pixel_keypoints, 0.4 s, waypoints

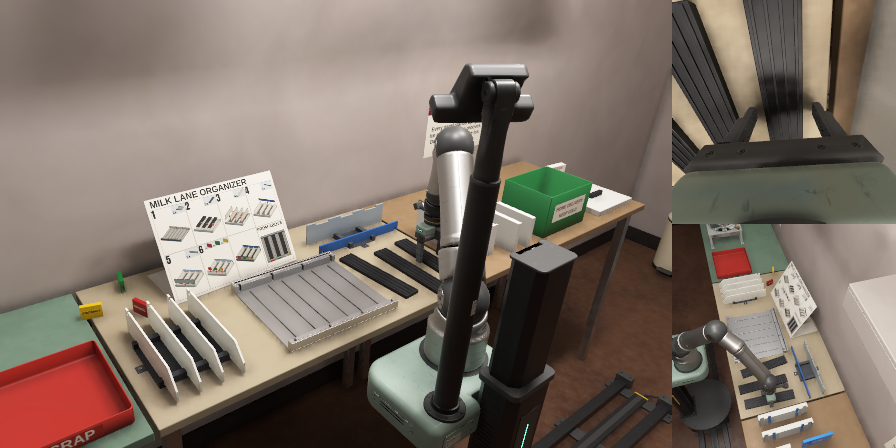R 308 103 1829, -5 89 45, 82 -22 53, 80. Base. Camera 917, 5 -89 -45

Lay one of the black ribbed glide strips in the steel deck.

R596499501581553501602541501 B500500500
